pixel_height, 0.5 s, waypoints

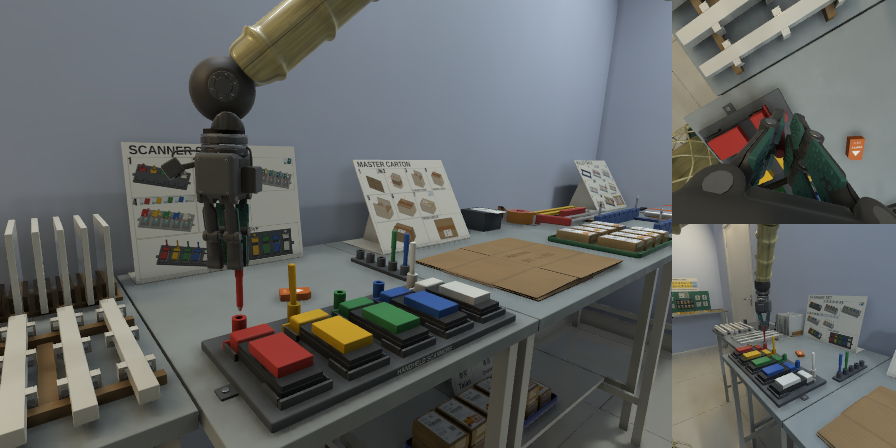R -154 157 557, 0 100 0, 13 0 99, 11. Base. Camera 297, 0 19 98, 100 -2 0

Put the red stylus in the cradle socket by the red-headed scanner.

R226259132500501500489 B500500500
